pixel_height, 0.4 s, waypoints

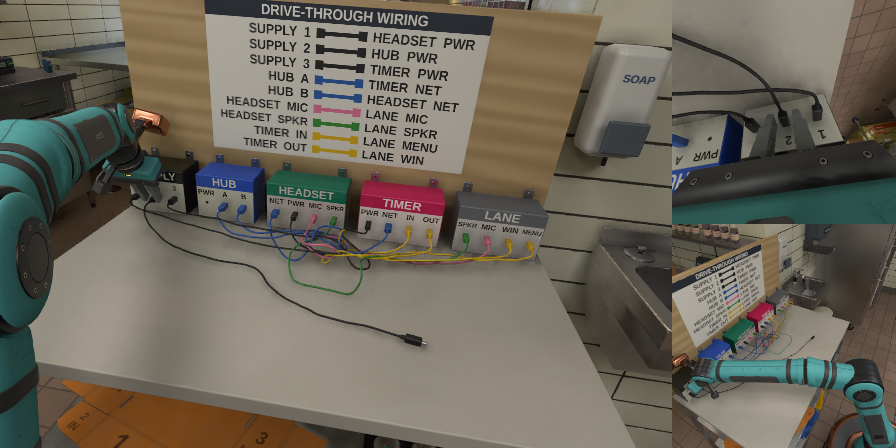R -410 434 935, 8 86 50, -99 0 15, 23. Base. Camera 490, 3 46 89, 100 -6 0

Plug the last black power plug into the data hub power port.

R146177110500500499500 B500500500
